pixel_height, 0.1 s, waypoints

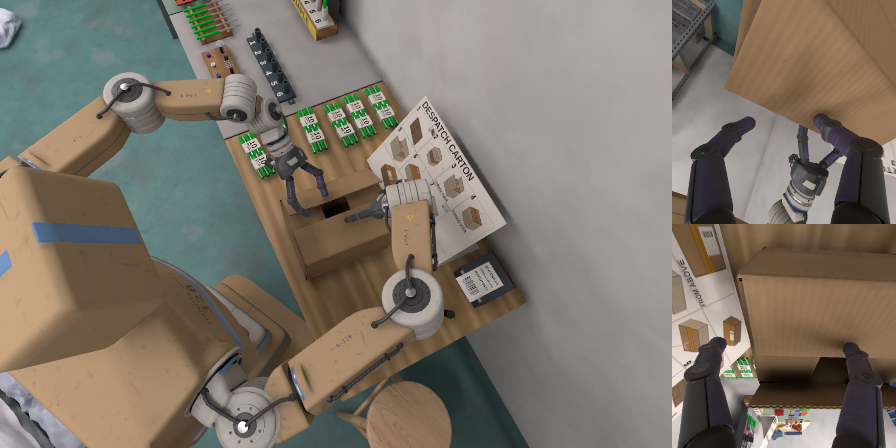R 139 921 389, -15 94 31, -92 -2 -40, 126, tips 0 -75 146, 0 77 146. L -17 865 383, 48 67 -56, 51 31 80, 66, tips 0 42 146, 0 -41 146. Base. Camera 1133, 4 94 35, 100 -4 0

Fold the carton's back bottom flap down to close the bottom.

R374209209499500497494t500501500i500488504 L315204260501500501499t500499500i500501500 B500500500
